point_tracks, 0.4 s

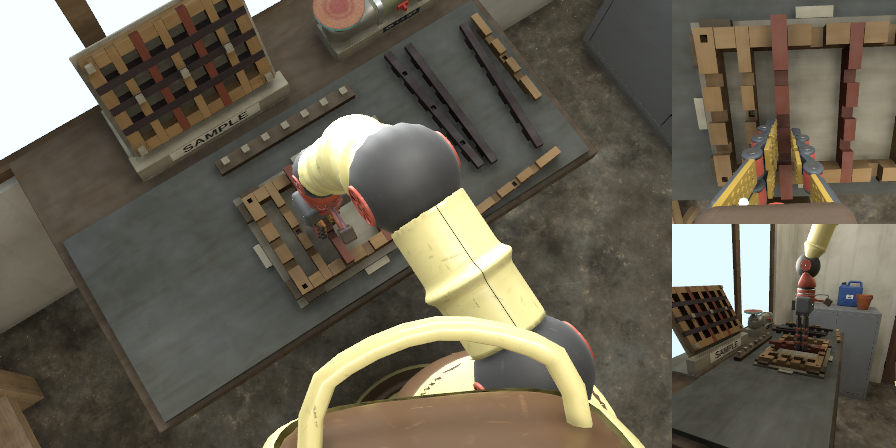R -20 -3 1456, 1 27 96, 84 -53 14, 15. Camera 1479, -1 -28 -96
0: (322.0, 201.6, 1.341)
1: (315.9, 226.2, 1.454)
2: (331.9, 216.1, 1.459)

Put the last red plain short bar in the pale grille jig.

0: (322.6, 204.1, 1.351)
1: (319.8, 226.1, 1.465)
2: (328.9, 220.3, 1.468)
